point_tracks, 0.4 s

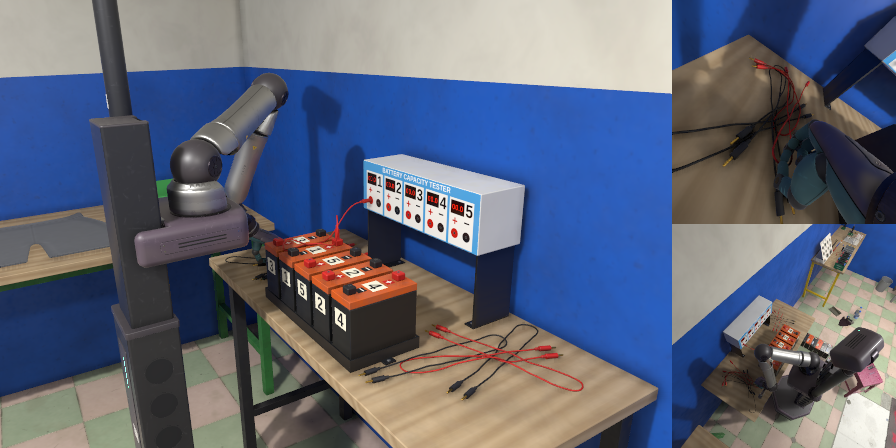R -208 125 1704, 0 93 37, 92 -15 37, 0, tips 18 38 107, 20 51 108, 6 45 62, -10 43 56, -22 41 51. Base. Camera 1502, -2 -95 -32
0: (266.6, 227.6, 1.659)
1: (265.3, 263.7, 1.700)
2: (271.4, 262.6, 1.708)
3: (0.018, 0.038, 0.107)
4: (0.020, 0.051, 0.108)
5: (0.006, 0.045, 0.062)
6: (-0.010, 0.043, 0.056)
7: (-0.022, 0.041, 0.051)
base: (0.000, 0.000, 0.000)

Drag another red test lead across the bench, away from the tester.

0: (260.3, 238.1, 1.659)
1: (259.0, 273.9, 1.700)
2: (265.2, 272.8, 1.708)
3: (0.019, 0.051, 0.099)
4: (0.021, 0.040, 0.100)
6: (-0.010, 0.042, 0.056)
7: (-0.021, 0.041, 0.051)
